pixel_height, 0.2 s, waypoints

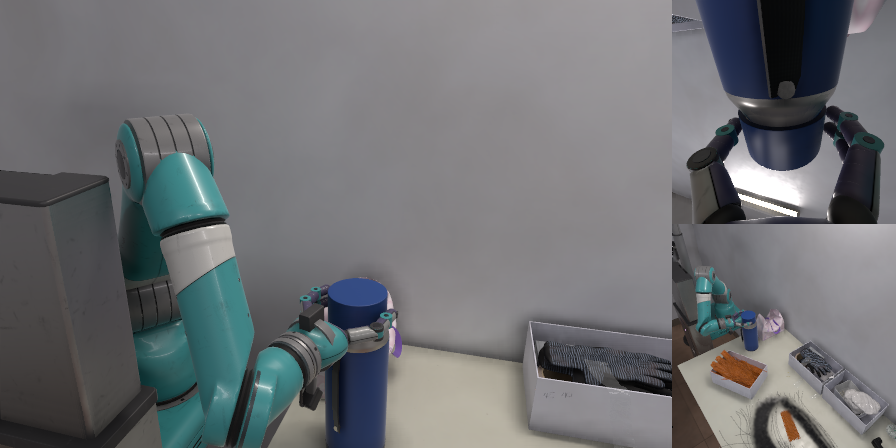R 25 341 606, 51 0 86, -86 1 51, 83, tips 0 -50 122, 10 48 123, -10 48 123. Camera 566, 0 35 94, 100 0 0

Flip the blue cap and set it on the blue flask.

R353304228498500502512t500492500i500509500m500509500
